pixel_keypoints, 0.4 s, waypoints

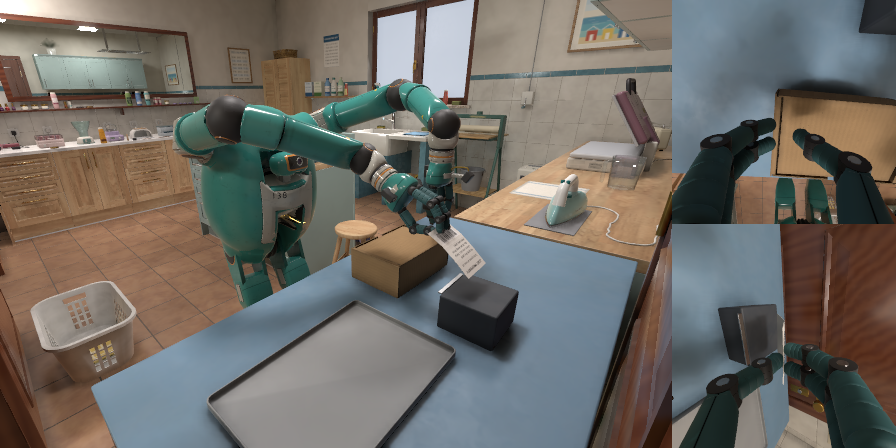R 211 8 692, 63 68 -37, 35 -68 -64, 0, tips 0 -9 144, 12 8 146, -12 7 146. L 266 -20 895, 3 93 36, -69 28 -67, 18, tips 0 18 145, 12 -17 147, -12 -16 146. Base. Camera 447, -2 -93 -36

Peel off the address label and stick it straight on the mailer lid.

R537423617570475621574467623t500501500i500500500m500499500 L602422500594491498603485503t500500499i500500500m500500500 B500500500
